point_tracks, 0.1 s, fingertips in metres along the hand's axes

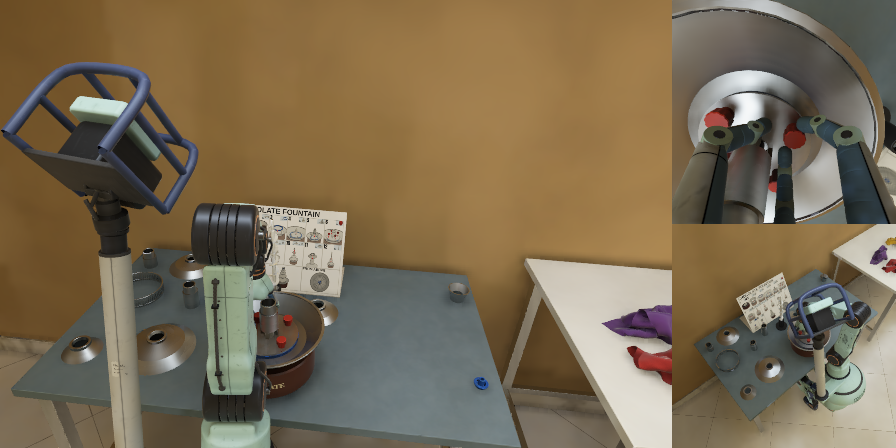R -219 261 1142, -4 88 47, 35 -43 83, 35, tips 0 -24 147, 23 12 147, -23 15 147. Base. Camera 913, 4 -88 -47
0: (253.8, 281.8, 1.086)
1: (250.9, 323.4, 1.119)
2: (261.1, 311.0, 1.165)
3 thumb: (0.000, -0.024, 0.147)
4 index: (0.023, 0.012, 0.147)
5 middle: (-0.023, 0.015, 0.147)
base: (0.000, 0.000, 0.000)

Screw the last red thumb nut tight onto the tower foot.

0: (259.7, 278.0, 1.101)
1: (256.9, 318.9, 1.135)
2: (266.3, 307.6, 1.179)
4 index: (0.021, 0.012, 0.146)
5 middle: (-0.022, 0.012, 0.147)
